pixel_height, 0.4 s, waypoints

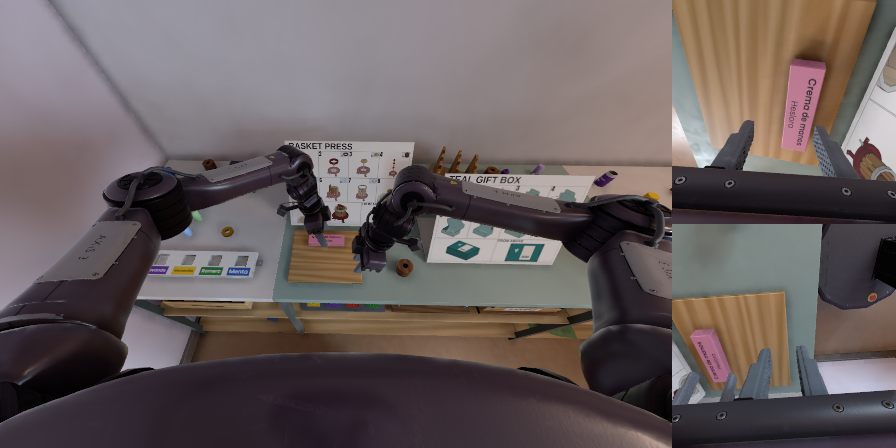R 61 562 268, -26 97 0, 0 0 -100, 26. L -38 626 401, 26 96 -13, 2 13 99, 62. Base. Head 0 54. Camera 699, 0 81 58, 100 0 0

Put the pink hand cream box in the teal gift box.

R358262137500500500500 L325231066500500500500 B500500500 E499500
